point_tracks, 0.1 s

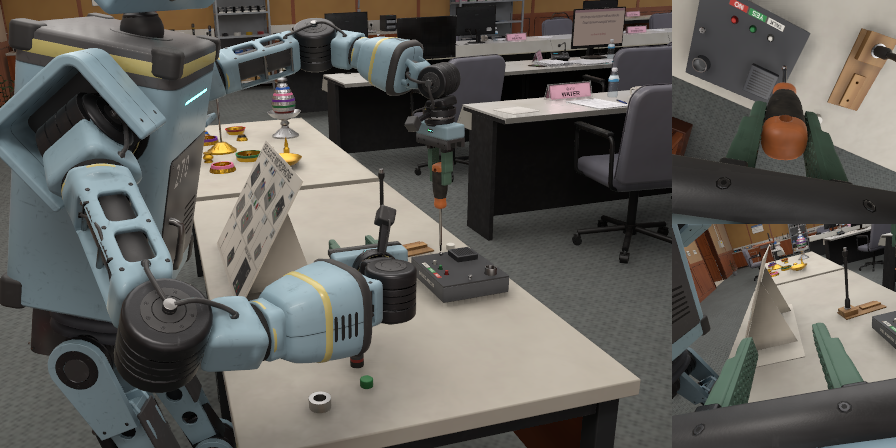R 26 35 1080, -23 -26 94, 97 -11 20, 50. L 227 -101 1443, 7 94 33, -47 -26 84, 32. Base. Camera 608, -4 -94 -33
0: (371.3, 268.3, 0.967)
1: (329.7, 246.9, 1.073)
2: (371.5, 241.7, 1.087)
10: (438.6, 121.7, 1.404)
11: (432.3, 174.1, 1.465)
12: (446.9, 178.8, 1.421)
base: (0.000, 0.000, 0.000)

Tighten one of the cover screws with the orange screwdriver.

0: (371.3, 268.7, 0.967)
1: (329.8, 247.1, 1.073)
2: (371.6, 242.0, 1.087)
10: (439.3, 122.1, 1.403)
11: (435.5, 176.3, 1.448)
12: (444.2, 177.2, 1.437)
